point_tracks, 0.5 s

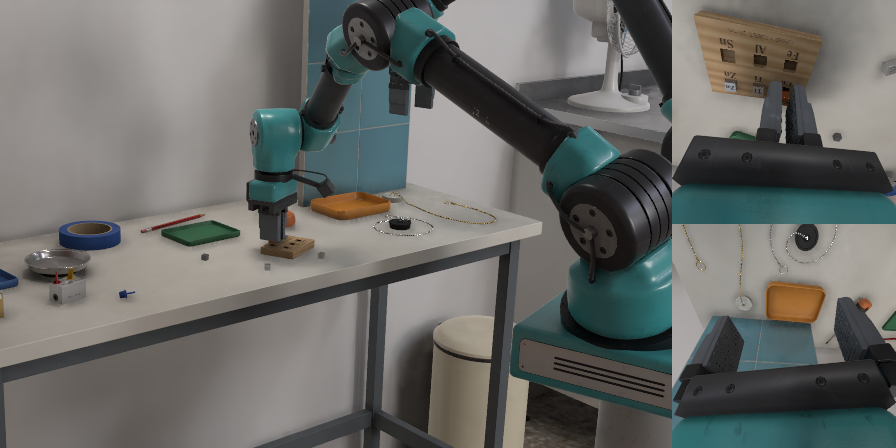R 151 -237 2235, -4 96 27, -53 21 -82, 94. L -116 16 2055, -3 96 27, -41 24 -88, 9. Camera 622, 4 -96 -27
0: (414.0, 43.7, 2.202)
1: (424.0, 100.6, 2.282)
2: (396.7, 107.8, 2.188)
10: (272.7, 168.1, 2.023)
11: (268.0, 233.8, 2.043)
12: (275.2, 230.0, 2.068)

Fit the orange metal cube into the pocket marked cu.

10: (272.6, 172.1, 2.025)
11: (269.0, 237.1, 2.049)
12: (274.0, 234.4, 2.066)
